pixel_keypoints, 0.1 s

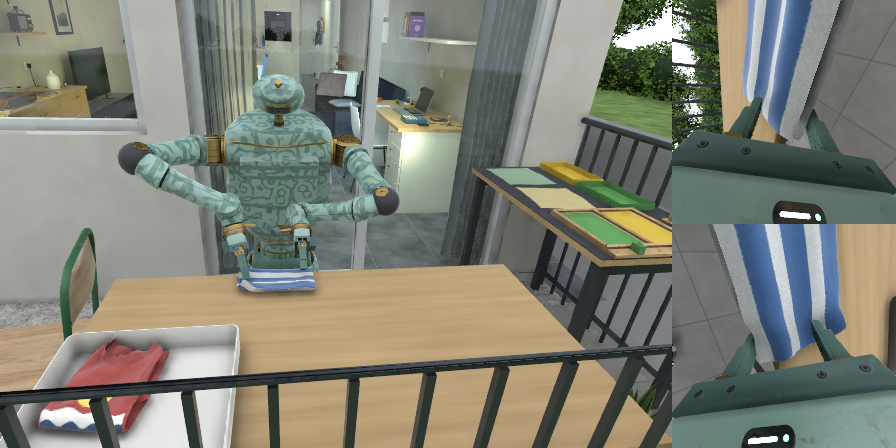R -264 151 1226, 29 96 -6, 14 -11 -98, 73. L -101 145 1269, 9 84 -53, -10 54 84, 59. Base. Camera 1461, 4 -90 -43

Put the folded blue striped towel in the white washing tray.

R400516499412573495410574502 L464516499466574496467559502 B500500500
